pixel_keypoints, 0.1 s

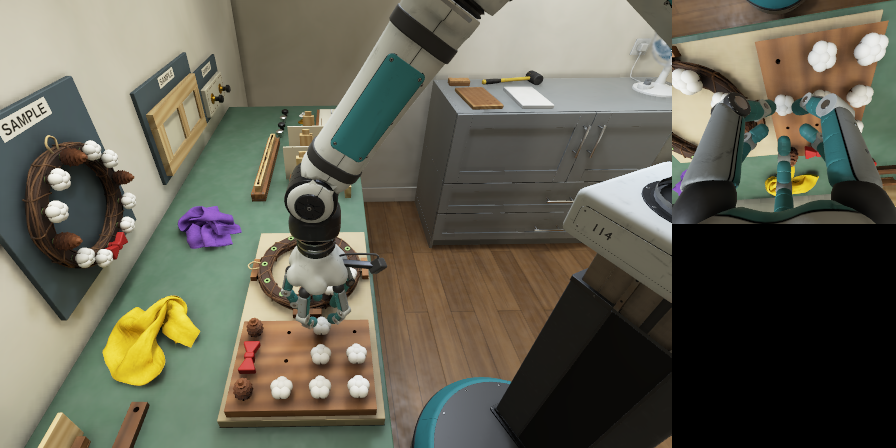R -29 152 653, 1 78 62, -87 31 -37, 42, tips 0 -29 147, 27 -9 147, 17 23 147, -17 23 147, -28 -9 146. Base. Camera 649, -1 -78 -62

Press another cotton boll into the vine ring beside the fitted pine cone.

R481575540498631535469651536t500500500i500500500m500500500r501499500l500500500 B500500500
